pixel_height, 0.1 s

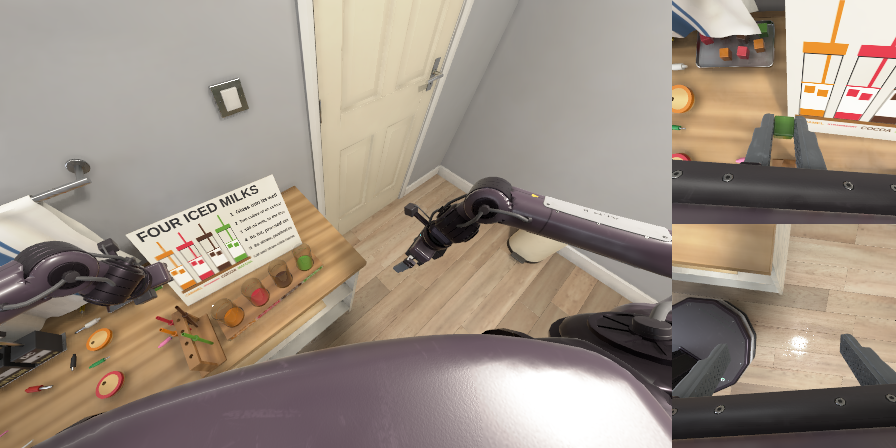R 212 582 305, -19 97 16, 64 0 77, 110. L -474 569 210, -37 88 31, 81 14 57, 19. Base. Camera 748, 0 82 58, 100 0 0

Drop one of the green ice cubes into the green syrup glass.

R408253166 L168279200493513497497 B500500500
